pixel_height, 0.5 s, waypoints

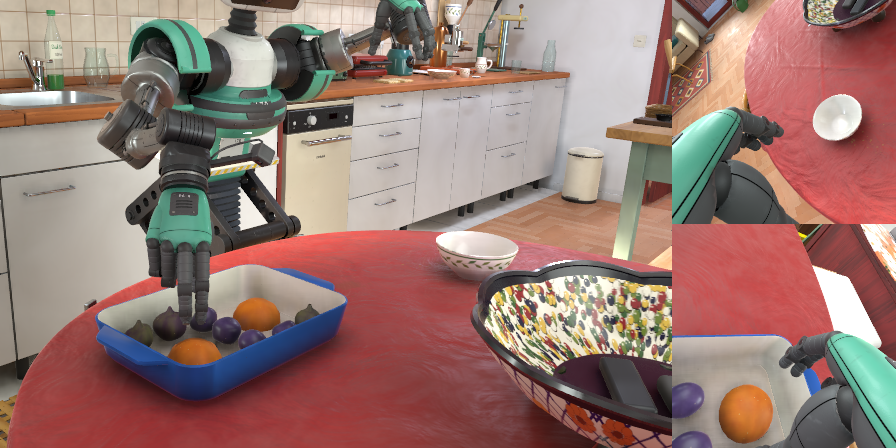R -162 347 803, -1 100 0, 15 0 -99, 78, tips 15 0 124, 24 94 125, 6 93 125, -10 40 66, -21 39 60. L 122 57 1394, 0 100 0, -77 0 64, 96, tips 15 12 123, 21 -106 124, 4 -106 125, -13 -107 122, -28 -104 102. Camera 444, 1 29 96, 100 -5 0

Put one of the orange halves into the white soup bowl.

R194354021500500500499t500500500i500499500m500500500r500500500l500500500 L396051386
